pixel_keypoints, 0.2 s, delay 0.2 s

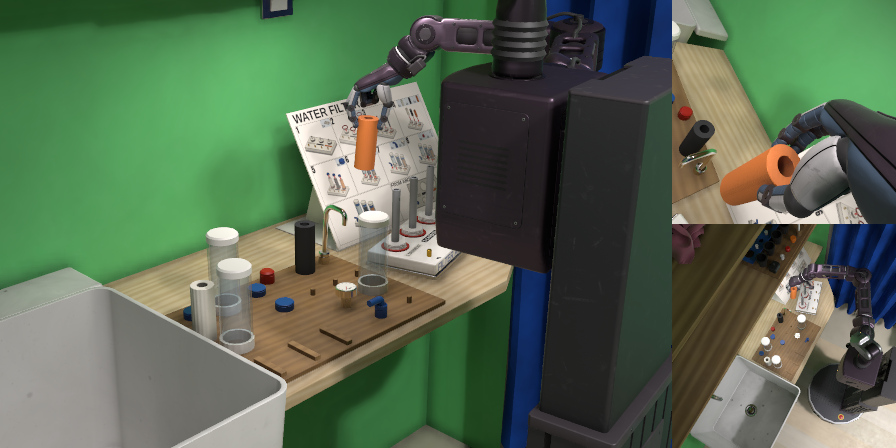R 60 -191 1714, -7 92 38, -97 -15 18, 31, tips 13 17 104, 21 60 105, 5 61 105, -9 34 48, -18 34 43. Base. Camera 733, 0 -93 -36

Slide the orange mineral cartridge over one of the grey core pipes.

R576246540577339540560333542t502522494i498489497m500489496r500500501l500500500
